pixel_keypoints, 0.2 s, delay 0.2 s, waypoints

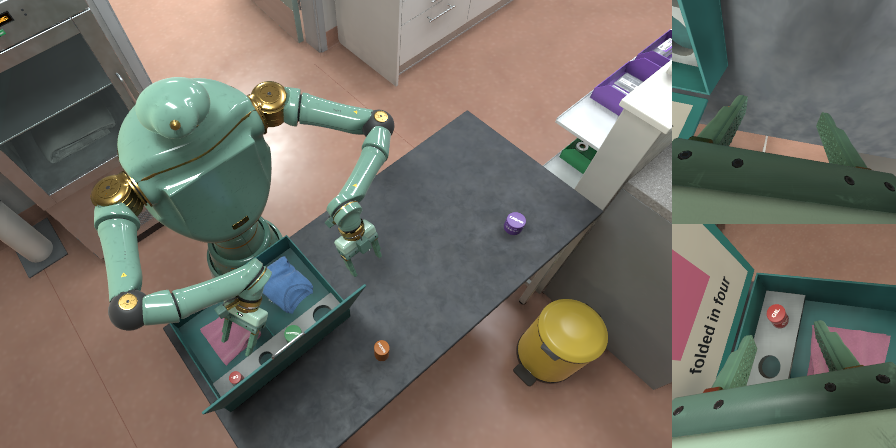R -261 318 1286, -27 90 36, -87 -38 31, 68. L 85 110 1390, 30 71 63, 78 -57 26, 81. Base. Camera 1398, -8 -50 -86

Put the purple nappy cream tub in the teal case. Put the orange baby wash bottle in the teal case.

R410620501415688500388666500 L517512499542541500515572499 B506555500
